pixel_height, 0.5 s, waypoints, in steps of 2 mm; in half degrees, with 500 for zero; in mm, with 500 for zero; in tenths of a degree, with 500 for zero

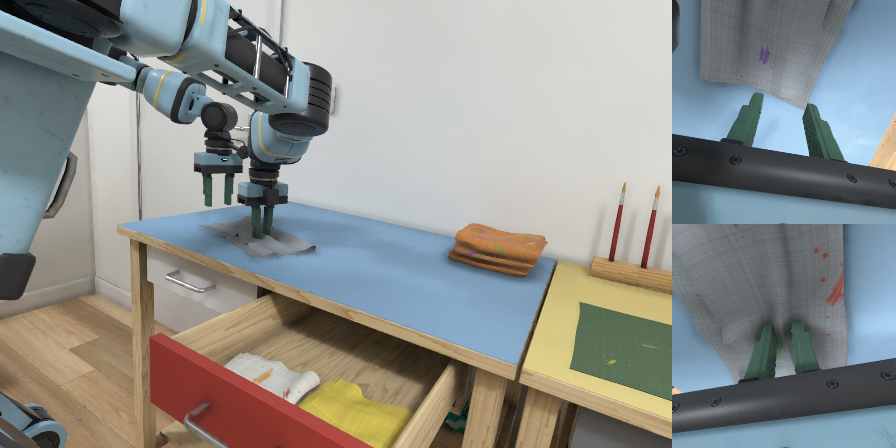R -157 264 947, 0 100 0, 76 0 65, 18. L -283 210 1019, 0 100 0, -69 1 -72, 44. Base. Camera 1058, 2 23 97, 100 -9 0

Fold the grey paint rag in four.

R258232397500500500512 L217200424 B500500500
